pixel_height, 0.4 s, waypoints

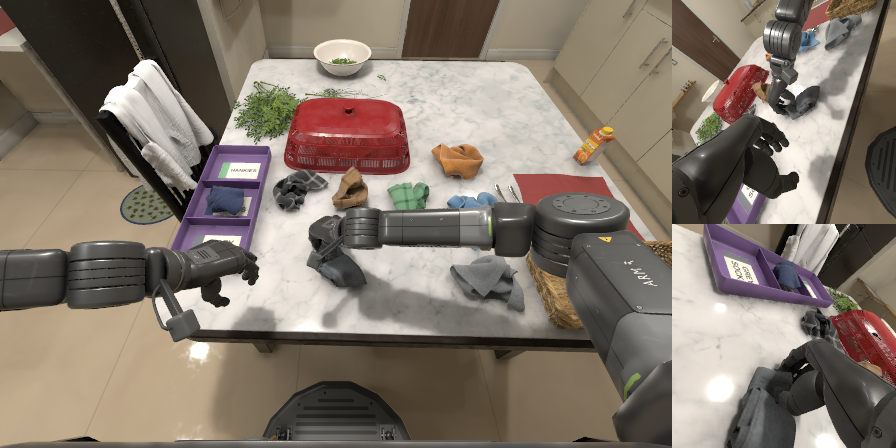R -27 628 381, 0 100 -1, -64 1 77, 17, tips 15 33 123, 21 64 124, 4 66 125, -12 64 122, -28 66 109. L -178 498 225, 0 100 0, -64 0 -77, 40, tips 15 -19 124, 21 -74 125, 4 -74 125, -13 -75 121, -28 -77 110. Base. Head 0 52. Camera 644, 0 80 60, 100 0 0

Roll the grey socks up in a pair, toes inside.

R324252014501499499488t501507499i500495500m500496499r500495500l501495500 L236288146500500500499t500500500i500500500m500499500r500500500l500500500 B500500500 E499499
